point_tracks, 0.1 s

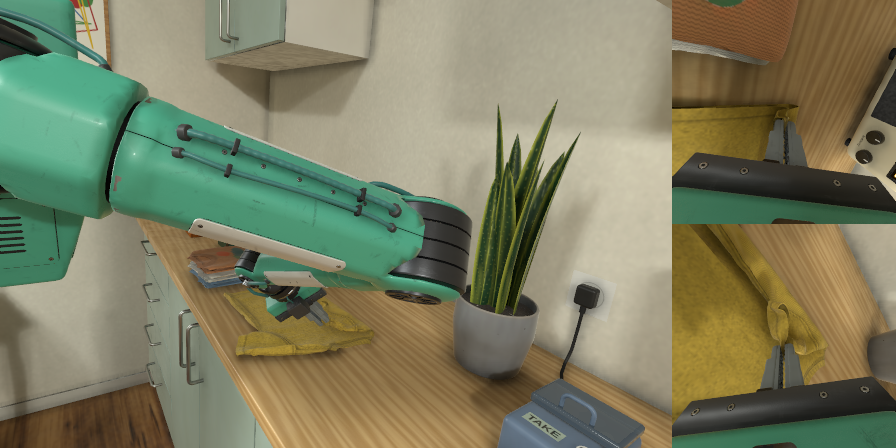R -32 199 843, 50 62 61, 83 -53 -15, 4. L -125 141 1052, 32 79 52, 72 -56 41, 3. Camera 436, 8 -97 -25
0: (287.5, 287.6, 0.771)
1: (315.3, 319.9, 0.845)
2: (324.8, 314.2, 0.841)
10: (268.8, 241.3, 0.990)
11: (290.8, 273.6, 1.056)
12: (284.1, 279.0, 1.047)

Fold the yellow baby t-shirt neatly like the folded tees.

0: (287.5, 287.6, 0.771)
1: (312.3, 321.7, 0.846)
2: (328.0, 312.3, 0.840)
10: (268.9, 241.2, 0.990)
11: (293.3, 271.6, 1.060)
12: (281.6, 281.0, 1.043)
